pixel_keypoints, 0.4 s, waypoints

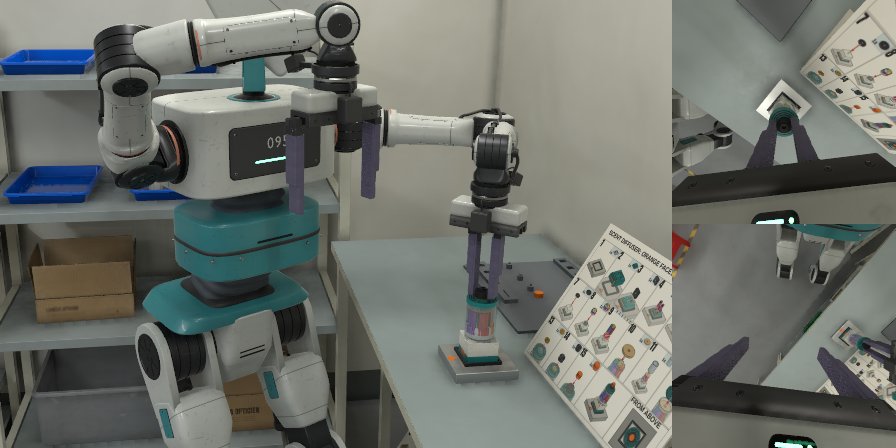R -4 -41 1228, -2 95 31, 78 -18 60, 128. L 270 120 1478, -1 95 31, 84 18 -51, 27. Base. Camera 1514, 1 -95 -31

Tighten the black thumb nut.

R498343500 L649504500648602497642590504 B500500500
